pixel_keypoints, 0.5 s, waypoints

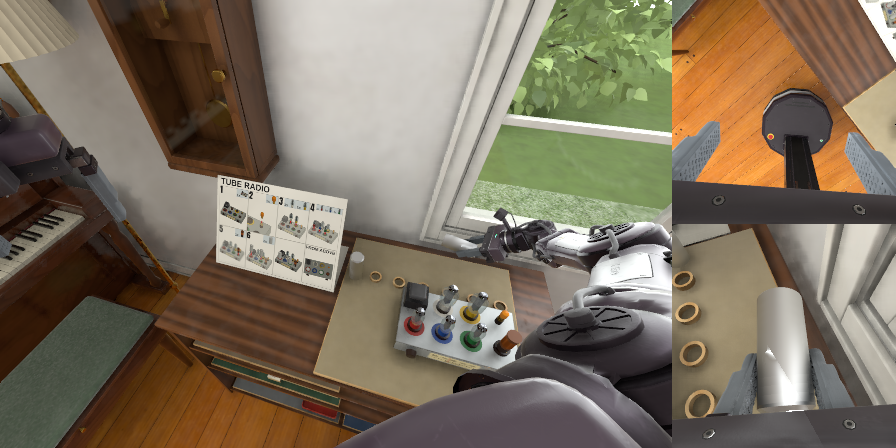R 394 74 878, -61 21 76, 53 -61 59, 42. L -333 3 344, 0 70 72, 88 -34 33, 110. Base. Head -29 46. Camera 798, 0 -69 -72

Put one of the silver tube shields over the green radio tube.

R680526379635547413635522394 L138366496285476498157533498 B500500500 E501500
